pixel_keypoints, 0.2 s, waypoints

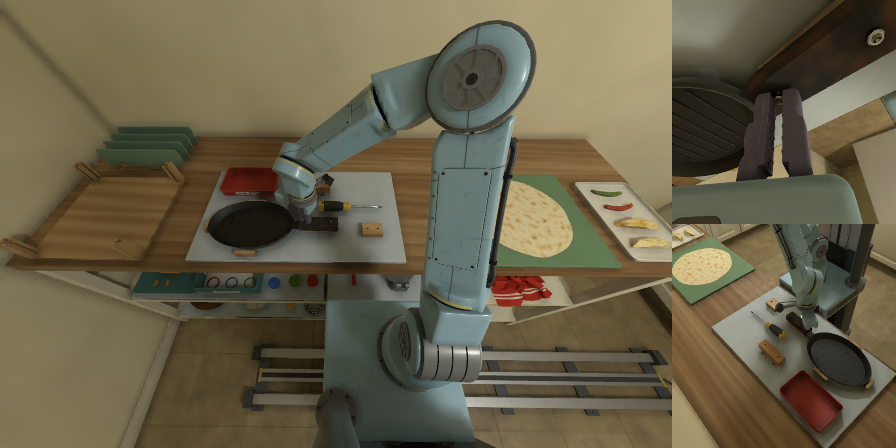R -83 -15 632, 0 55 83, 87 41 -27, 7. Camera 590, 0 -55 -83

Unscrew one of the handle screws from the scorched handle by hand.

R465446500464489496476491503
